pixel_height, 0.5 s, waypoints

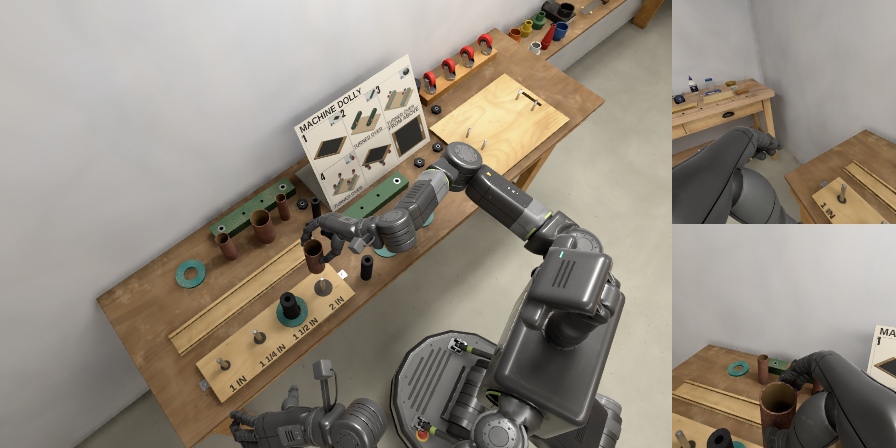R -73 944 428, -53 80 -27, -62 -16 77, 38, tips 15 18 124, 24 72 125, 7 70 125, -10 43 56, -22 42 51. L -153 888 90, -38 82 43, 88 17 44, 96, tips 15 12 123, 21 -106 124, 4 -106 125, -13 -107 122, -28 -104 102. Base. Camera 1200, -2 89 46, 100 3 0

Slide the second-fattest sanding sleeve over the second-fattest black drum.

R280282241499485501486t501512498i499495499m500495499r500499500l501499501 L265403312 B500500500
